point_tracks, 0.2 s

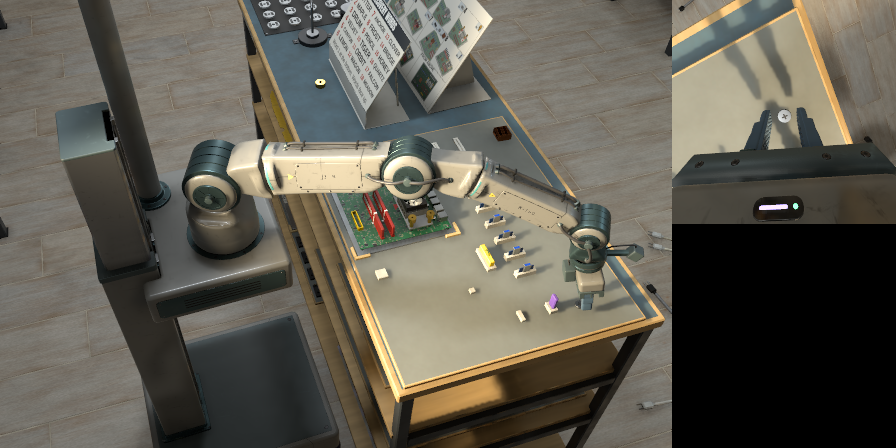R 518 151 1482, 21 65 73, -5 75 -66, 32. Base. Camera 1257, -1 -66 -75
0: (586.5, 260.3, 1.395)
1: (581.4, 285.6, 1.499)
2: (586.0, 306.0, 1.465)
base: (0.000, 0.000, 0.000)

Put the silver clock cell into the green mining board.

0: (586.7, 260.2, 1.395)
1: (581.8, 285.6, 1.500)
2: (586.3, 306.0, 1.465)
